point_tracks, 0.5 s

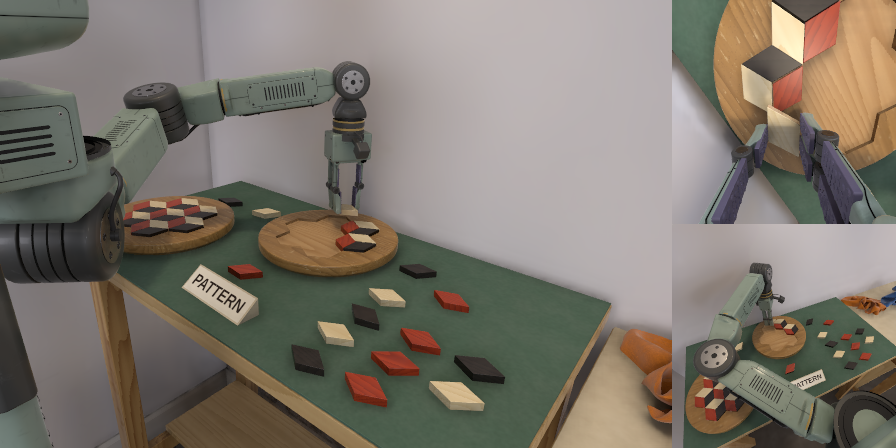R 20 -48 996, -3 93 38, -94 11 -33, 33. Base. Camera 1270, 3 -92 -38
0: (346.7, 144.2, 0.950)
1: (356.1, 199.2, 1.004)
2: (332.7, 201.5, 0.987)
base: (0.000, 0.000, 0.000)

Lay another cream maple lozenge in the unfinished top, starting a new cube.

0: (342.6, 144.5, 0.969)
1: (350.3, 198.6, 1.023)
2: (330.7, 200.4, 1.008)
